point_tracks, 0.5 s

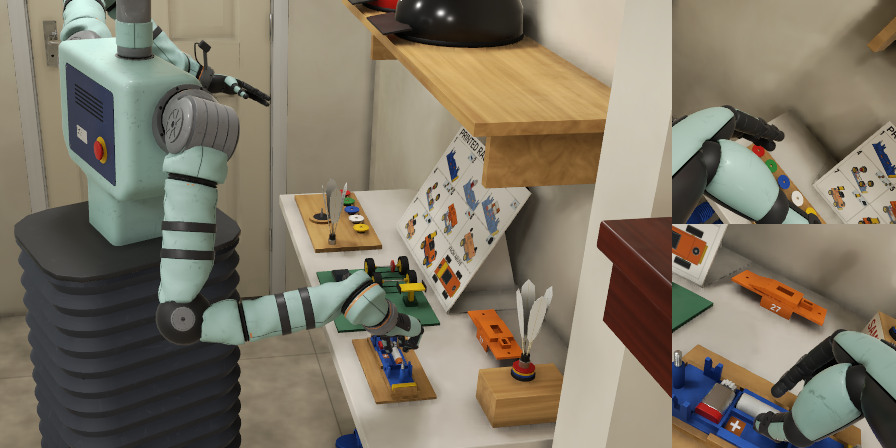R 116 227 1665, -9 67 74, 99 -3 15, 10, tips 12 22 105, 13 52 106, 6 37 57. L -191 -300 2161, 79 48 -37, -44 3 -90, 81, tips 13 10 103, 18 -89 104, 3 -89 105. Base. Camera 1747, 3 -91 -42
0: (408.0, 307.7, 1.576)
1: (390.2, 347.3, 1.663)
2: (406.4, 346.5, 1.667)
3: (0.012, 0.022, 0.105)
4: (0.013, 0.052, 0.106)
5: (0.006, 0.037, 0.057)
10: (217.1, 75.5, 2.206)
11: (243.5, 94.8, 2.116)
12: (265.5, 98.9, 2.206)
13: (0.013, 0.010, 0.103)
14: (0.018, -0.089, 0.104)
15: (0.003, -0.089, 0.105)
base: (0.000, 0.000, 0.000)

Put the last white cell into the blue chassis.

0: (390.5, 272.1, 1.615)
1: (373.1, 313.1, 1.700)
2: (388.9, 312.0, 1.706)
3: (0.012, 0.024, 0.105)
4: (0.012, 0.055, 0.106)
5: (0.005, 0.037, 0.060)
10: (217.3, 75.5, 2.205)
11: (243.6, 94.8, 2.115)
12: (265.6, 98.9, 2.206)
